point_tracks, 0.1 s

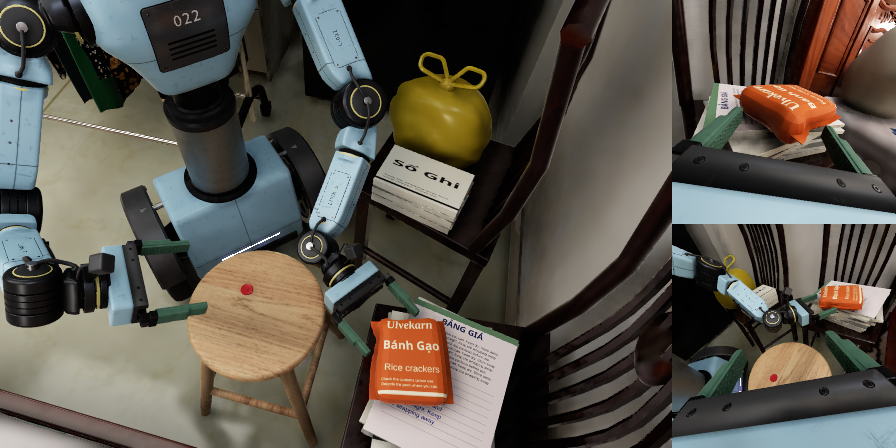R -232 83 755, 84 -6 54, 39 76 -53, 110. L 96 190 865, 63 67 -39, -77 51 -37, 110. Camera 1387, 1 -55 -83
0: (105.2, 284.9, 0.691)
1: (179.6, 243.4, 0.789)
2: (198.2, 310.2, 0.721)
10: (345.8, 280.5, 0.912)
11: (361.2, 349.7, 0.841)
12: (413.7, 307.1, 0.889)

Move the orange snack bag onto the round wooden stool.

10: (346.9, 283.3, 0.908)
11: (362.4, 353.1, 0.838)
12: (415.0, 310.1, 0.885)
